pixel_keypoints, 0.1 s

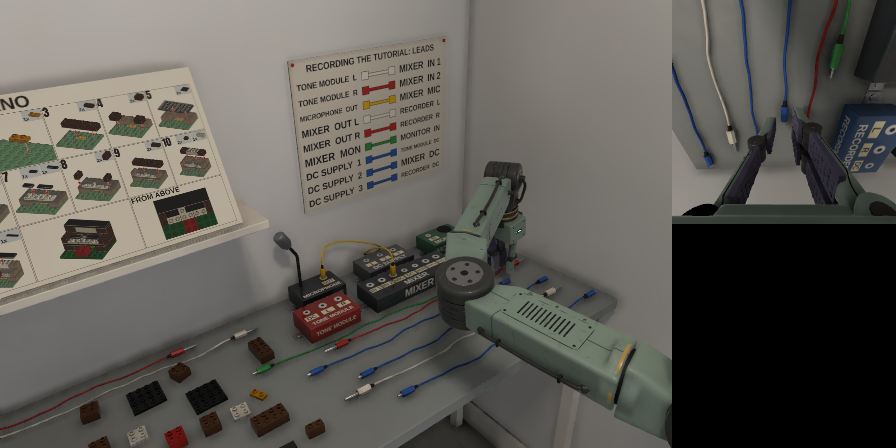R 412 98 1201, 20 81 55, -55 -37 75, 20. Base. Camera 706, -8 -90 -43

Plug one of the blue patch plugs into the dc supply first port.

R665502502 B500500500
